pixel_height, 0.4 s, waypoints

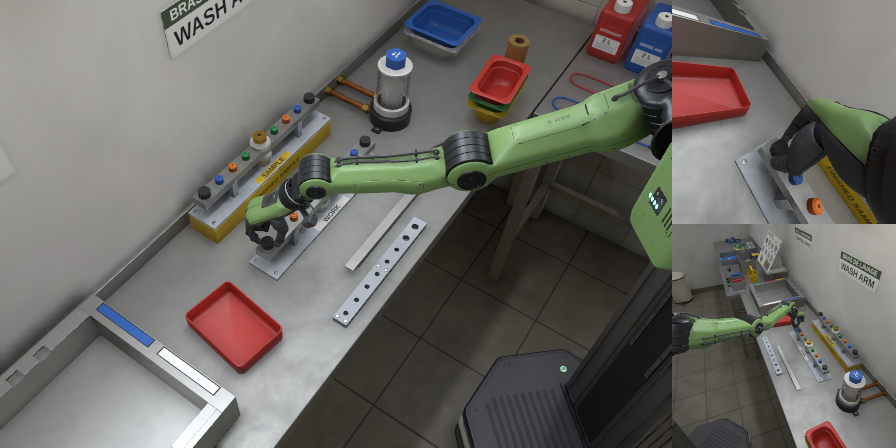R -131 1103 825, 0 100 0, -100 0 9, 14, tips 18 26 124, 15 65 125, 6 45 70, -11 42 61. Base. Camera 1183, 1 79 62, 100 -1 0

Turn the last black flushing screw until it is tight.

R266239080500500500501t486501500i514501500m500500499r500500500 B499500500
